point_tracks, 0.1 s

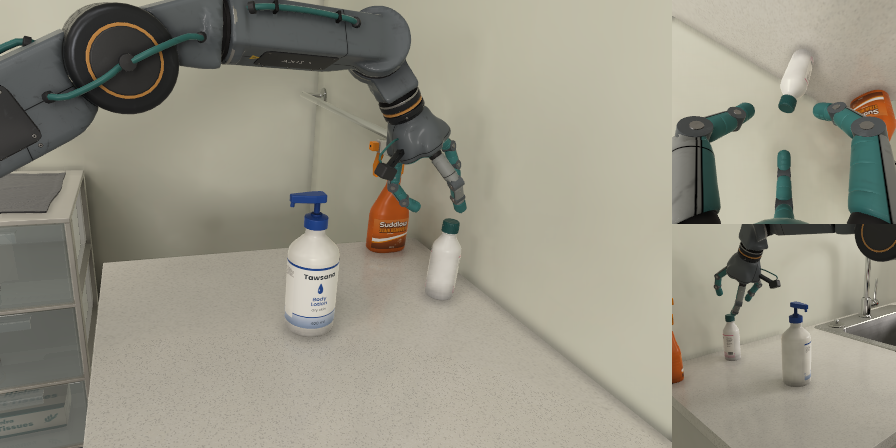R 166 -47 764, 45 73 51, -36 -37 86, 75, tips 0 -46 146, 39 23 147, -39 23 147. Camera 407, 8 -93 -37
0: (412.4, 129.4, 0.703)
1: (458.4, 203.3, 0.723)
2: (425.2, 184.0, 0.804)
3: (0.000, -0.046, 0.146)
4: (0.039, 0.023, 0.147)
5: (-0.039, 0.023, 0.147)

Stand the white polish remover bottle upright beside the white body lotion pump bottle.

0: (418.8, 144.0, 0.718)
1: (463.8, 216.1, 0.738)
2: (430.6, 195.8, 0.819)
5: (-0.040, 0.023, 0.147)
